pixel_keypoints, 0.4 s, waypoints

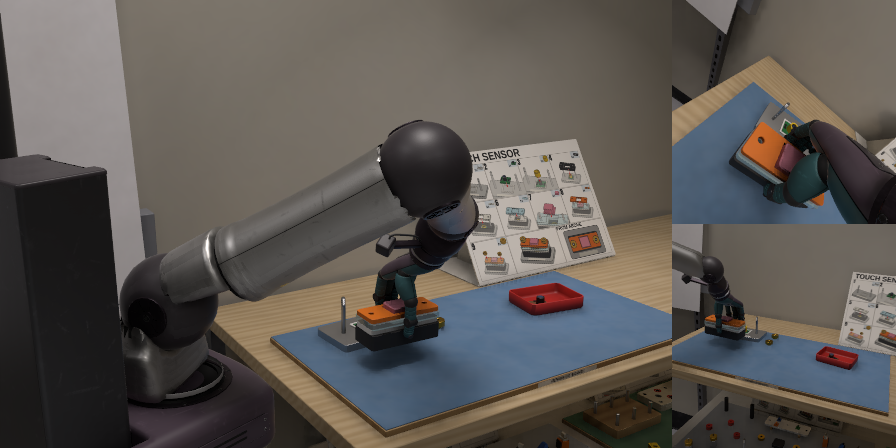R 102 162 1276, 1 96 26, -52 -22 83, 53, tips 19 12 126, 22 80 126, 3 80 127, -12 93 121, -28 94 107. Base. Camera 571, -1 -96 -26

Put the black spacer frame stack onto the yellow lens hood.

R542473539551581543532567532t500519498i500489499m500492499r500500500l500500500 B500500500
